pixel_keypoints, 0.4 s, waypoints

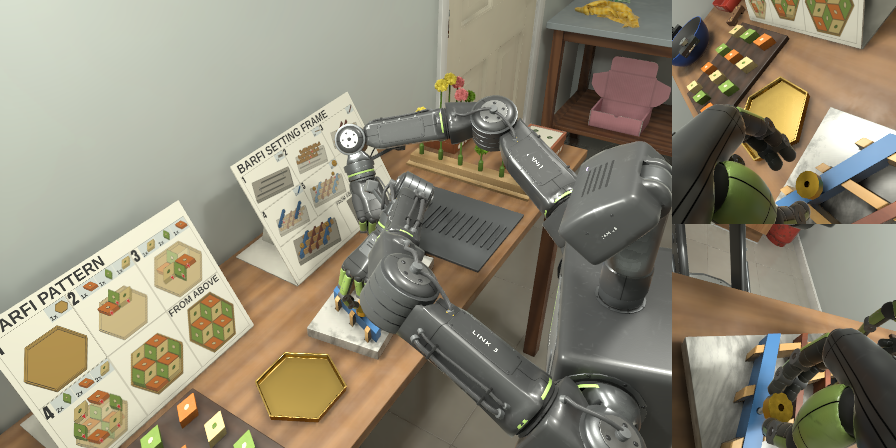R 99 31 1374, 7 81 59, 36 53 -77, 19, tips 14 28 125, 23 61 125, 7 64 125, -10 43 56, -22 42 51. L 54 135 1208, 7 81 58, 84 -37 40, 36, tips 15 -21 124, 23 -73 125, 6 -73 125, -10 -40 66, -21 -39 60. Base. Camera 932, -7 -80 -59

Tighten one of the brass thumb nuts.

R543453501542518496547526505t501514496i500495498m499493497r500500500l500500500 L524535505540597506514617504t500500500i501500500m500500500r499500500l501500499 B500500500
